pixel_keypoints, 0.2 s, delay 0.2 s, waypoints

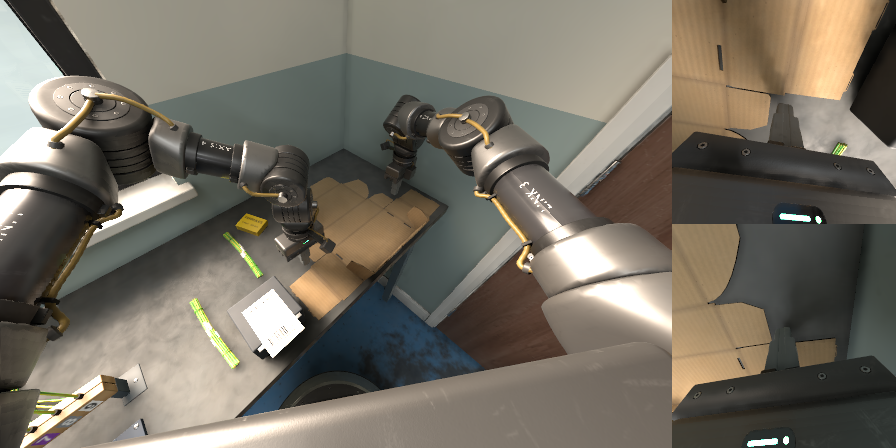R 208 -118 796, 0 65 76, 68 -55 48, 0. L -85 96 613, 0 65 76, -75 50 -43, 0. Base. Head -9 49. Camera 552, 0 -65 -76

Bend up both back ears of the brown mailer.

R564410507554456503559450509 L465512515466555513472550513 B500500500 E496500
